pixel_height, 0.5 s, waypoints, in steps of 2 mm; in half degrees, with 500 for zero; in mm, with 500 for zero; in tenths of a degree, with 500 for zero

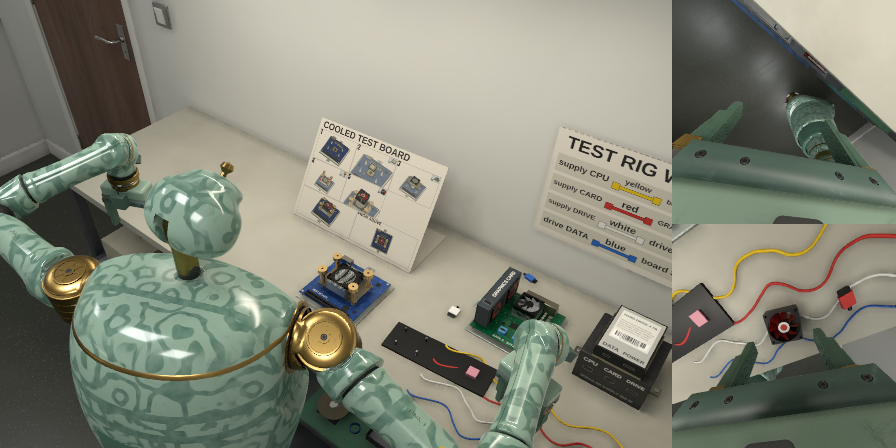R 347 1046 665, -1 100 0, 62 1 -78, 78. L -495 918 1103, 0 100 0, 96 0 -27, 110. Base. Camera 1981, -1 64 77, 100 2 0

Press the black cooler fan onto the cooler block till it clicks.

R516417455500500499500 L137223532500500500500 B500500500
